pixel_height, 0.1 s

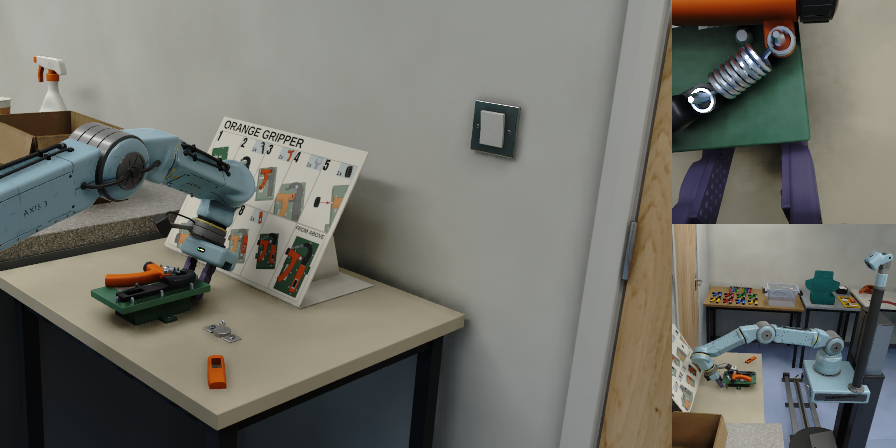R -239 528 1360, -33 87 -37, -76 0 65, 32. Base. Camera 544, 2 28 96, 100 -6 0

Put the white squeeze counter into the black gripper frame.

R188285017500504500492 B500500500
